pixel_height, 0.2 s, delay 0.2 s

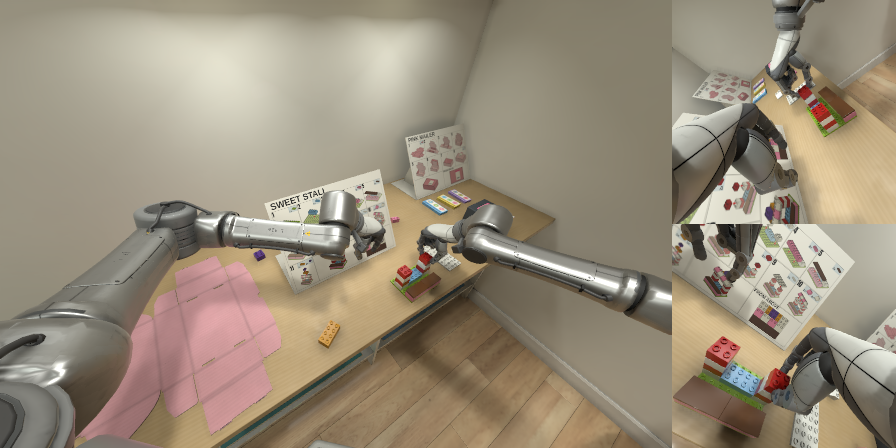R 294 553 499, 0 100 0, -51 0 86, 14, tips 15 30 134, 18 71 136, 7 49 68, -11 47 60. L 92 501 468, -4 100 8, -81 1 -59, 21, tips 14 -25 134, 17 -77 136, 7 -47 80, -11 -43 71. Base. Head 9 40. Camera 642, 0 64 77, 100 0 0

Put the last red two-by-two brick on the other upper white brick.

R426256081500500500486t505530489i504470488m500500500r500500500 L366251140500500500499t500500500i500500500m500500501r500500500 B500500500
